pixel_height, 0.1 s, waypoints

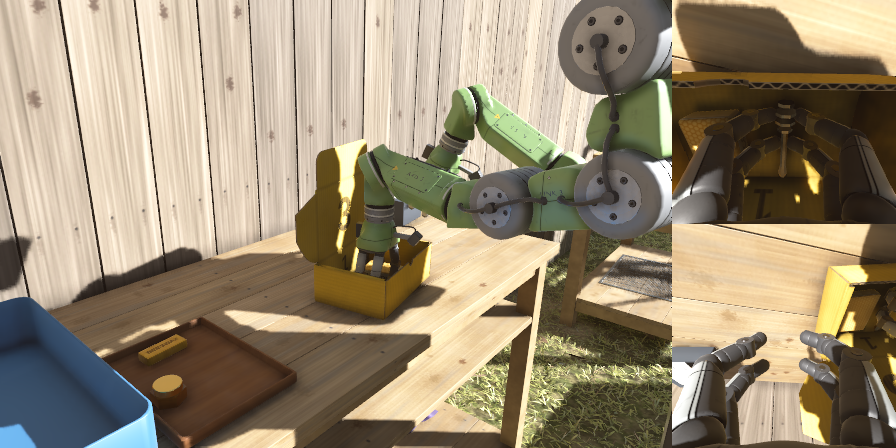R 206 341 1155, -32 93 19, -53 -1 -85, 36, tips 18 -26 146, 18 26 146, -18 26 146, -18 -26 146. L 85 464 967, 0 100 0, -52 0 -85, 17, tips 18 18 144, 18 -15 144, -18 -10 143, -18 11 143. Base. Camera 480, 0 32 95, 100 0 0

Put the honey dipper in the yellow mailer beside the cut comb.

R423204139500500500501t500500500i500500499m500499500r500500500 L376279031500500500522t500513503i500484503m500479504r500520504 B500501500
